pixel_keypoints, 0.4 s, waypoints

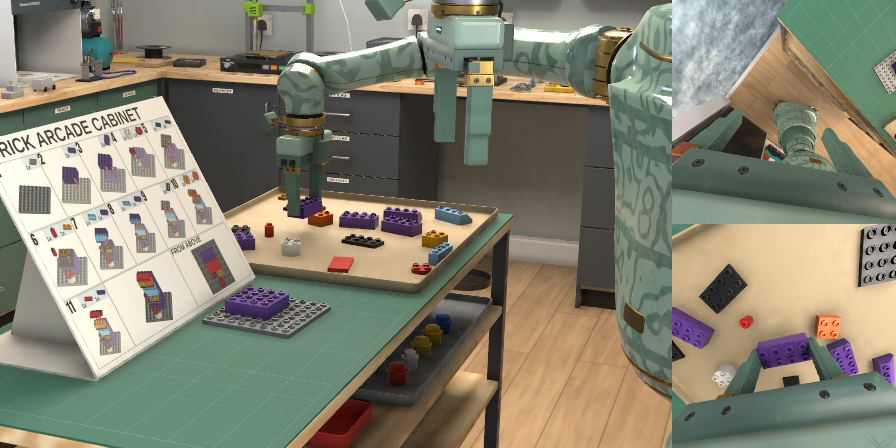R -53 -34 1894, -1 97 25, 47 -22 85, 62. L 120 -81 1086, -1 97 25, -15 -25 96, 110. Base. Camera 499, 1 -97 -25

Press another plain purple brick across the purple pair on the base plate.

R469360495458471498480459493 L627187500 B500500500
